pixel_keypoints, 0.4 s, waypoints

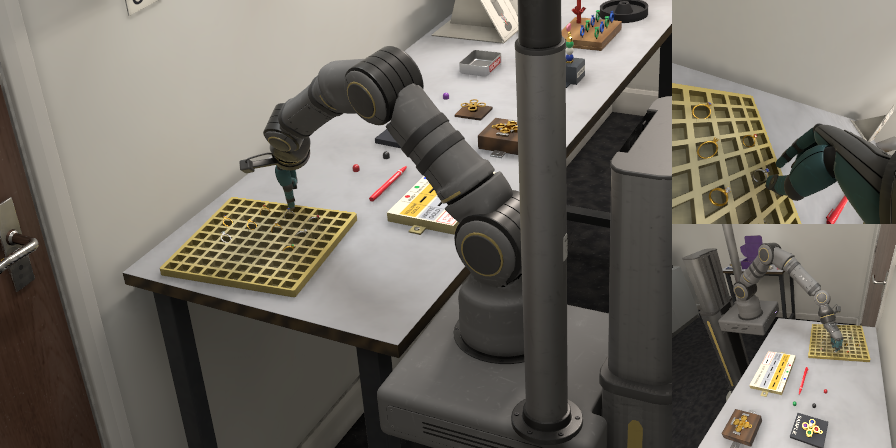R -81 -44 1998, 11 86 49, -10 -49 87, 6, tips 13 26 105, 13 52 105, 5 37 62. Base. Camera 1844, -11 -86 -50

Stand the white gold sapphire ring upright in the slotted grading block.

R443384504452480503451466505t500500500i500500500m500500500 B500500500
